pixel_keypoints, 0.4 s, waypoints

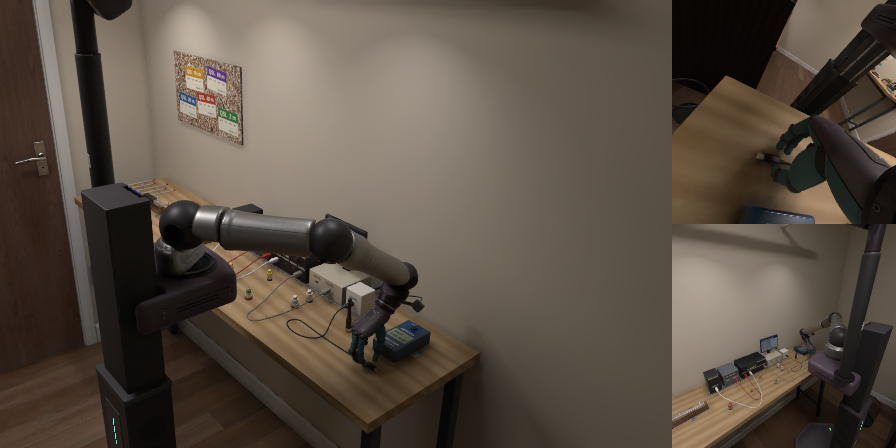R 87 356 1568, -1 95 30, -86 14 -49, 25, tips 15 27 125, 23 67 125, 6 67 125, -10 40 66, -21 39 60. Base. Camera 969, 4 -92 -40

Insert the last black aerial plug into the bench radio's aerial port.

R533643503540701504524708502t500499499i500500500m500500500r500500501l500500500
